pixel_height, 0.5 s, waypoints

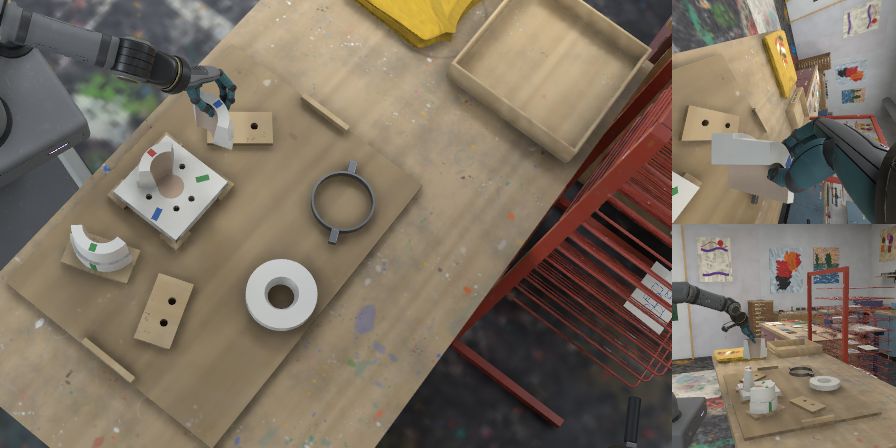R -25 1625 789, 34 85 -39, 75 0 66, 16, tips 12 26 104, 17 55 105, 3 54 105. Base. Camera 1847, 11 94 33, 99 -12 0

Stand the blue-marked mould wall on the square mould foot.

R197124241500578499485t502526489i500482493m501492497 B500500500
